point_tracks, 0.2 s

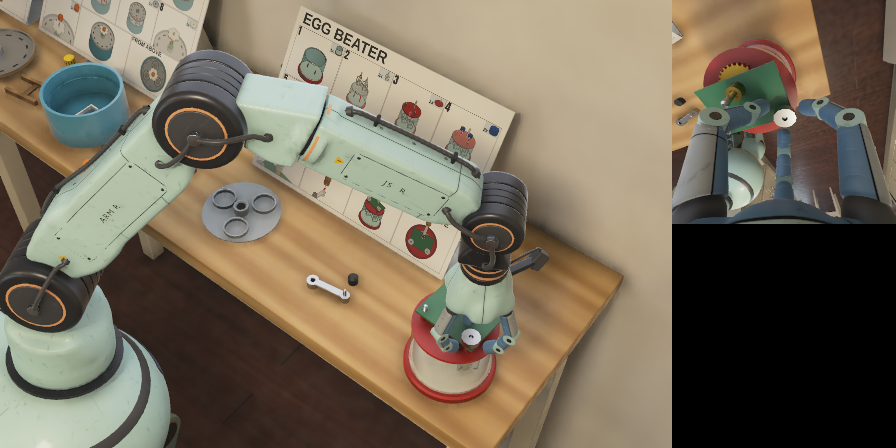R 184 152 1221, 1 65 76, -4 76 -65, 39, tips 0 -28 146, 24 14 146, -24 14 147. Base. Camera 1170, 0 -65 -76
0: (480.3, 281.2, 1.130)
1: (468.6, 316.1, 1.240)
2: (471.3, 352.6, 1.201)
3: (0.000, -0.028, 0.146)
4: (0.024, 0.014, 0.146)
5: (-0.024, 0.014, 0.147)
base: (0.000, 0.000, 0.000)

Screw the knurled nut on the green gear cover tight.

0: (480.4, 281.2, 1.130)
1: (468.9, 319.7, 1.236)
2: (471.1, 349.0, 1.205)
3: (0.000, -0.020, 0.146)
4: (0.016, 0.010, 0.146)
5: (-0.017, 0.009, 0.147)
